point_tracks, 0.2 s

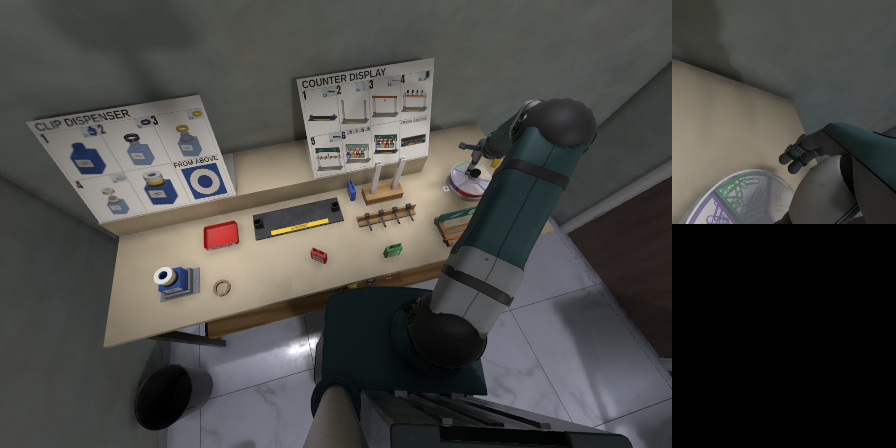R 500 -222 944, 0 47 88, 50 -77 41, 78, tips 19 1 124, 24 95 125, 7 94 126. Base. Head 2 62. Camera 804, 0 -47 -88
0: (488.9, 137.4, 0.838)
1: (467.8, 171.6, 0.924)
2: (475.4, 153.6, 0.964)
3: (0.019, 0.001, 0.124)
4: (0.024, 0.095, 0.125)
5: (0.007, 0.094, 0.126)
base: (0.000, 0.000, 0.000)
head: (0.042, 1.081)

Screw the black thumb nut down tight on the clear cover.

0: (493.6, 142.0, 0.829)
1: (471.4, 176.1, 0.915)
2: (479.7, 157.7, 0.955)
3: (0.016, 0.000, 0.124)
